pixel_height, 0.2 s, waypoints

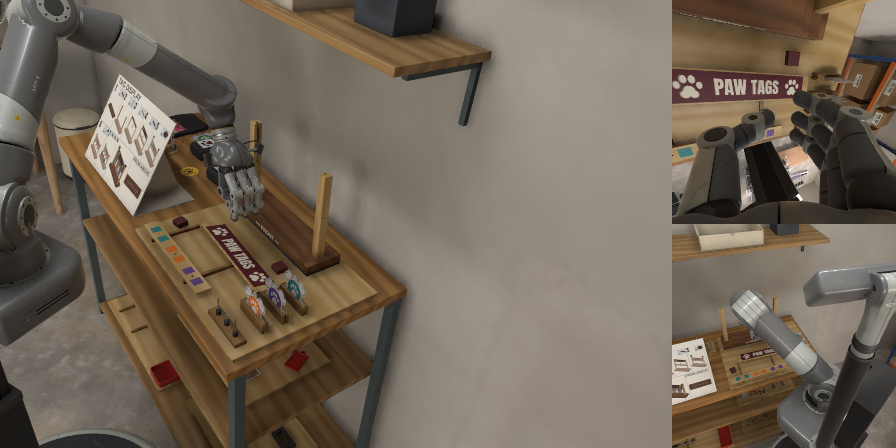R -165 765 1144, 26 89 -37, 59 -45 -68, 22, tips 0 -25 175, 30 20 177, 0 20 177, -30 20 178. Base. Camera 937, 6 57 82, 99 -10 0

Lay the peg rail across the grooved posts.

R230210167500483511492t500501500i500501500m500501500r500501500
